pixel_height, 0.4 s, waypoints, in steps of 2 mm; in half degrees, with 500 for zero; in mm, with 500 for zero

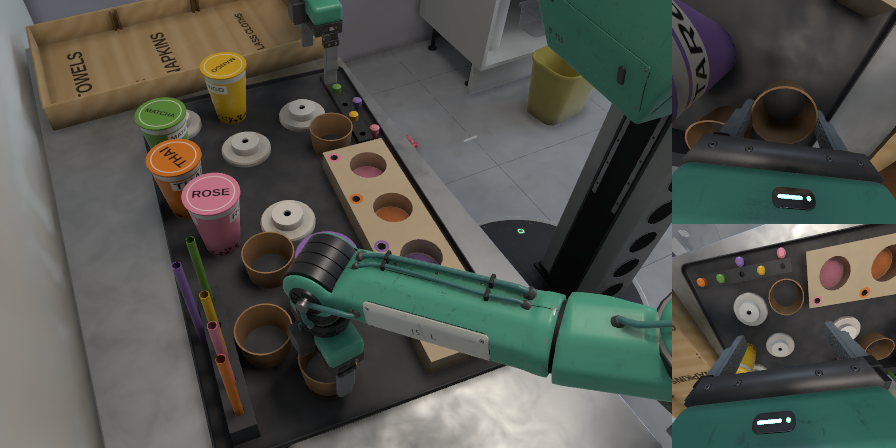R -34 559 856, 0 100 0, 35 0 -94, 110. L -16 725 366, 1 100 0, 50 0 -86, 82. Camera 1516, 0 76 65, 100 1 0

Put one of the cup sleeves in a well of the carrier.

R317056478500500499500 L331353404499500501499
